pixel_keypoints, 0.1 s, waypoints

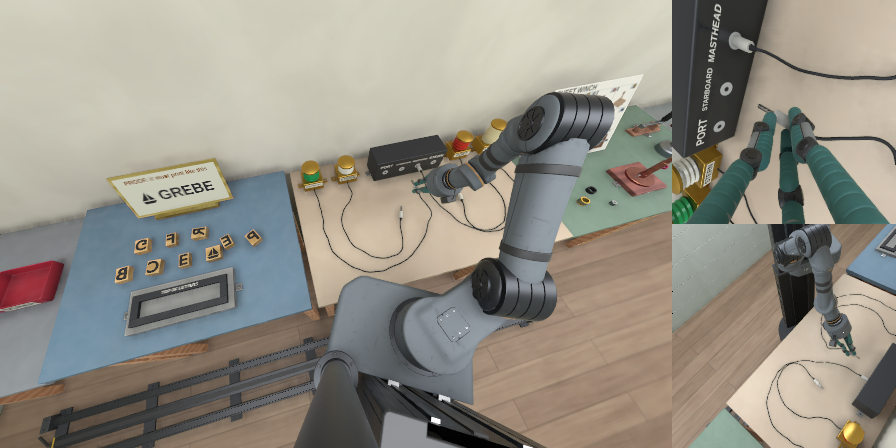R 326 -143 888, -16 -3 99, 95 26 16, 19. Base. Camera 796, 0 -46 -89

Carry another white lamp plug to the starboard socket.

R590431528572437526576440523 B500500500
